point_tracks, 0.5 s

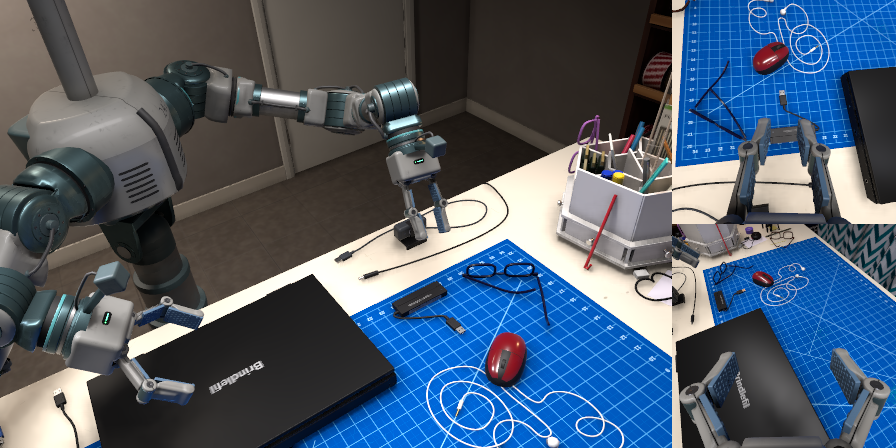R -165 156 635, 88 32 36, 10 61 -78, 96. L 159 6 892, 28 96 -1, -93 27 -24, 30. Camera 721, -11 -79 -61
0: (90.2, 330.0, 0.593)
1: (200.4, 318.0, 0.681)
2: (190.1, 397.1, 0.590)
10: (410.1, 157.2, 0.893)
11: (416.9, 230.4, 0.886)
12: (443.6, 222.3, 0.898)

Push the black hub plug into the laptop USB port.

0: (90.3, 329.9, 0.593)
1: (200.4, 317.8, 0.681)
2: (190.2, 396.8, 0.590)
10: (425.8, 222.3, 0.864)
11: (436.0, 295.7, 0.877)
12: (459.8, 282.8, 0.894)
